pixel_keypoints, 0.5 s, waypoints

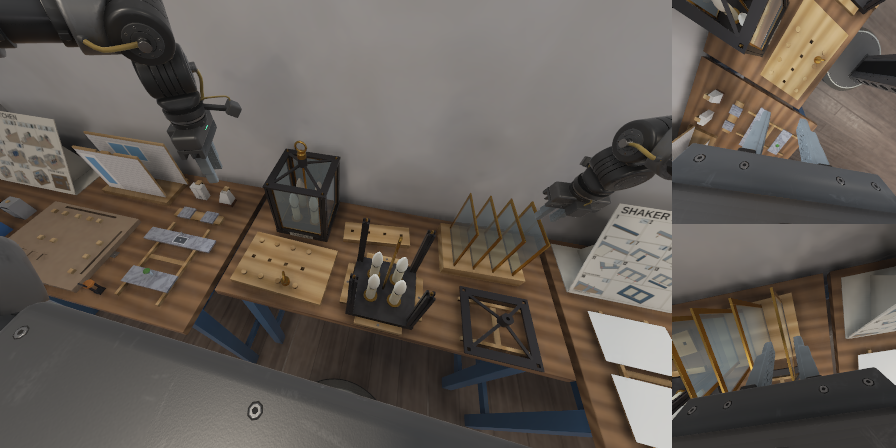R 583 -23 690, 5 44 90, 98 15 -13, 28. L -280 -123 575, 0 62 79, 10 78 -61, 38. Base. Head 14 52. Camera 772, 0 -62 -79

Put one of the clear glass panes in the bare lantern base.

R729472568687501557705505558 L355346499 B500500500
